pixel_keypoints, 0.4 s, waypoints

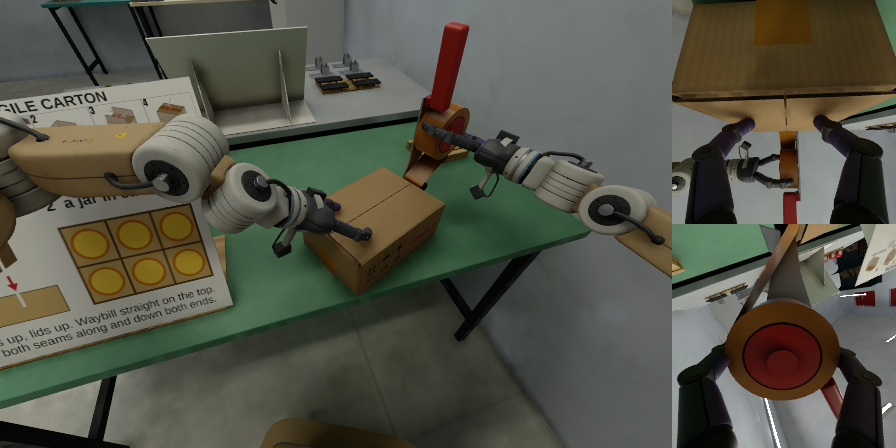R 217 -191 563, -64 -56 53, -71 15 -69, 99, tips 0 -60 146, 0 56 147. L 26 -10 517, 59 8 80, -64 -55 53, 69, tips 0 43 146, 0 -42 146. Base. Camera 485, 0 -69 -72

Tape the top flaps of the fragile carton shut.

R659389462613353457589348475t500528500i500459496 L469482511495473516530517503t500507500i500494500 B500500500
